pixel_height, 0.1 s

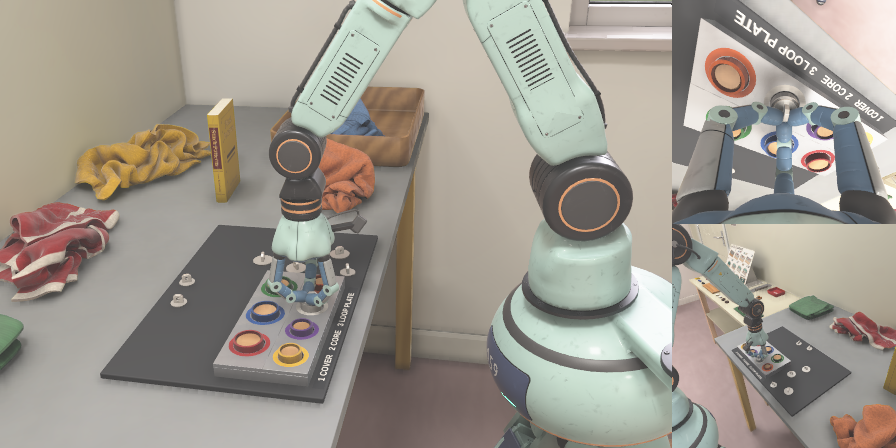R -61 588 946, 0 100 0, -16 0 -99, 1, tips 0 -9 133, 8 7 133, -5 3 131. Base. Camera 633, -1 44 90, 100 3 0

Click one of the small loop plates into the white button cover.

R306304036500500500499t500510493i490485488m506498496 B500500500
